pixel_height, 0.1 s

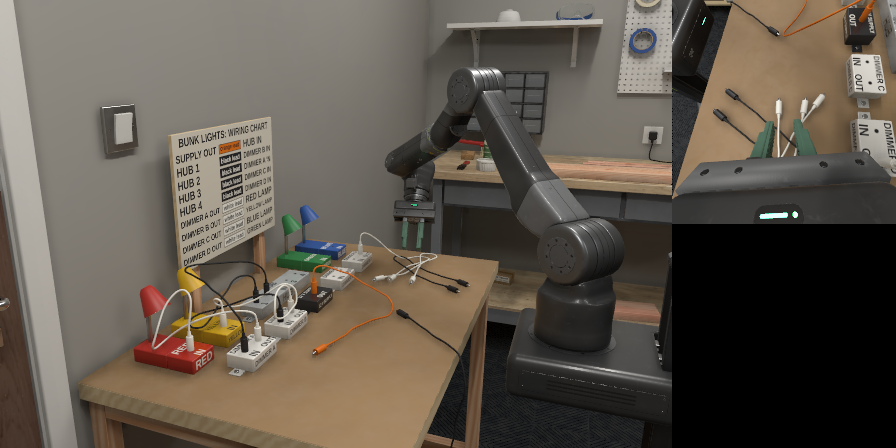R 200 483 1513, -14 80 -59, -97 0 23, 27. Base. Camera 567, 0 27 96, 100 1 0

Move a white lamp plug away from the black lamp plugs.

R415252064482507505500 B500500500
